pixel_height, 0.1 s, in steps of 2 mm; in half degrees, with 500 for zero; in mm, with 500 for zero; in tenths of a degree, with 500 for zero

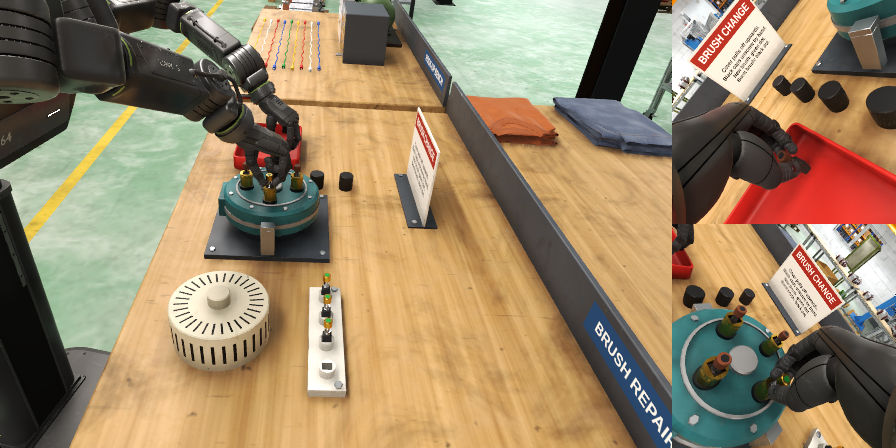R -87 426 753, 5 100 1, 89 -5 44, 5, tips 13 30 104, 20 47 105, 5 48 105, -8 34 51, -18 34 46. L -87 509 1054, 5 100 -2, -93 5 35, 8, tips 13 -29 104, 20 -48 105, 6 -50 105, -8 -35 51, -18 -34 46. Base. Camera 1435, 4 56 83, 100 -7 0

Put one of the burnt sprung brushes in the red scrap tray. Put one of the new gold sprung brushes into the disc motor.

R268179504500500500505t500497500i500502500m500503500r500500500l500500500 L282146463500500500511t500505500i500493500m500495500r500500502l501500501 B500500500
